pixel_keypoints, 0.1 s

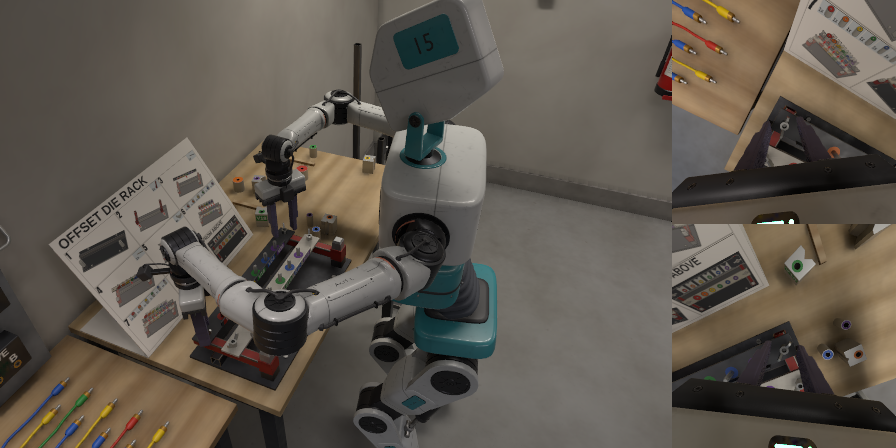R -145 13 1445, 1 77 63, 83 -36 43, 48. L -299 242 1167, 1 77 63, -25 -61 75, 48. Base. Camera 1004, -1 -77 -63

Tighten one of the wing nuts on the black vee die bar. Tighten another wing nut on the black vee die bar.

R445454500441516494454495506 L358604501360645495376671506 B500500500
